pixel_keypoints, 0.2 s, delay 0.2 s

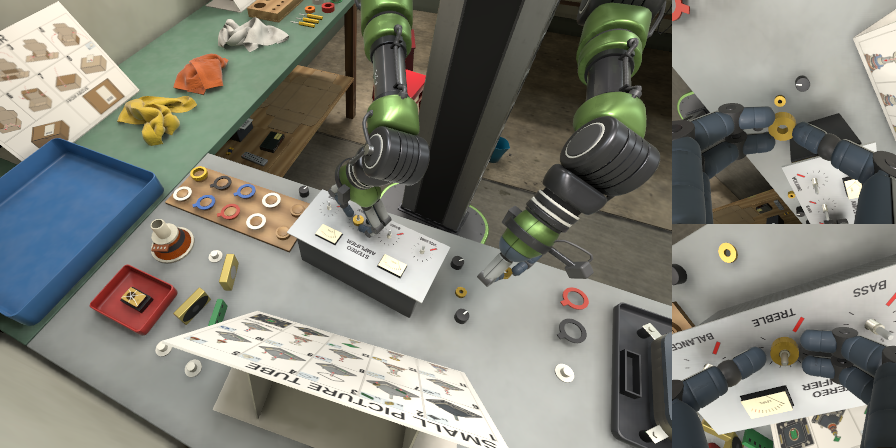R 45 -5 721, 5 58 81, 72 54 -43, 26, tips 0 -23 129, 12 21 131, -12 21 130. L 278 82 590, 4 58 81, -84 46 -29, 13, tips 0 15 130, 12 -15 130, -12 -14 130. Base. Camera 703, -4 -58 -81

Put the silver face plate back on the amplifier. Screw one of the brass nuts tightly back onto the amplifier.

R521436499508499482532491517t500499500i500500500m500500500 L694511500661576503668567497t500494497i500509494m500503498 B500500500
